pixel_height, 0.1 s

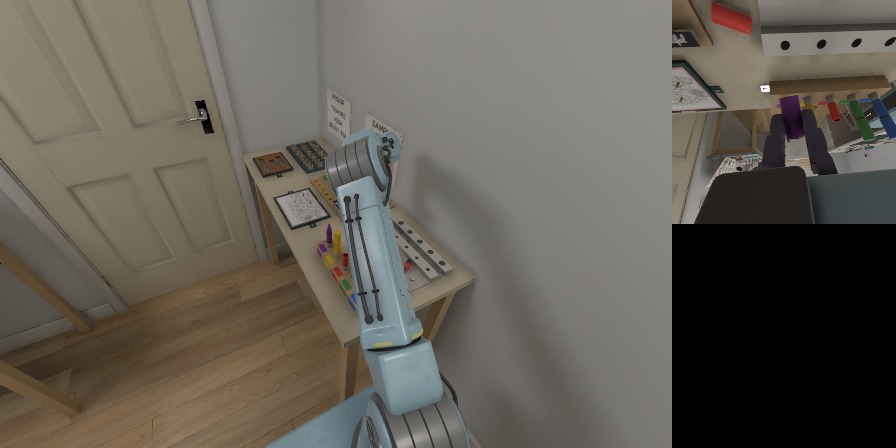R 71 547 687, -33 91 -27, 64 0 -77, 18. Camera 664, 0 66 75, 100 0 0

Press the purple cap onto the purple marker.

R348209137484517523490
